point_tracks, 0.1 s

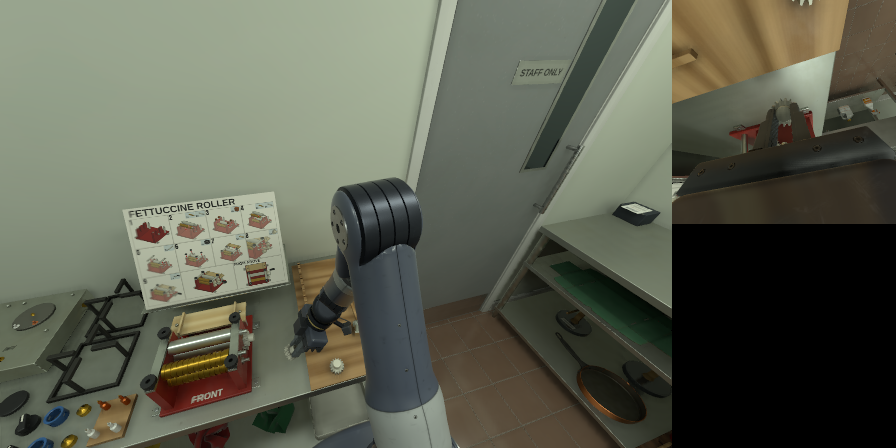R -112 346 677, -51 77 38, 27 56 -78, 20. Base. Camera 749, 0 -81 -59
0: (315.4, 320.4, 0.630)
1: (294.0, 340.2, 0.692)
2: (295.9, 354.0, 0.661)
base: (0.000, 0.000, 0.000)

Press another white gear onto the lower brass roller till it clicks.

0: (312.9, 326.7, 0.644)
1: (280.7, 345.0, 0.681)
2: (281.7, 355.6, 0.658)
